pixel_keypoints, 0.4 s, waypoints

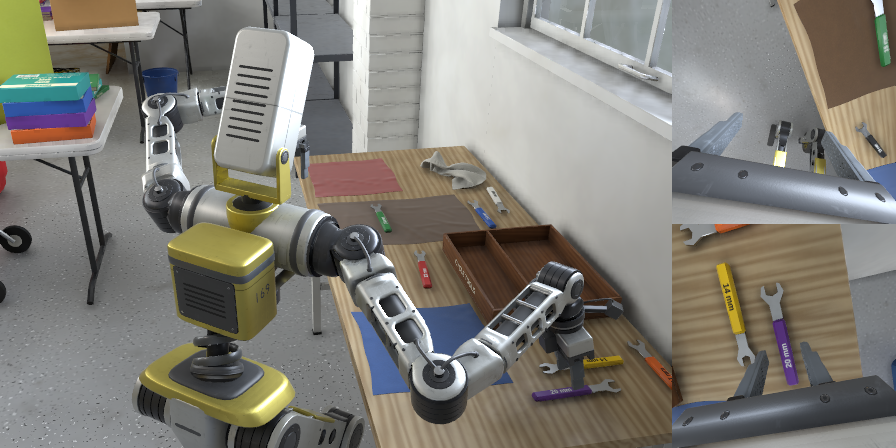R 430 273 1218, 25 83 49, 18 46 -87, 45. L -133 -141 1707, 1 89 47, 88 22 -42, 110. Base. Camera 866, 0 -89 -47

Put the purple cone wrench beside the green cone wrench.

R722673517720727516736761516 L446351500 B500500500
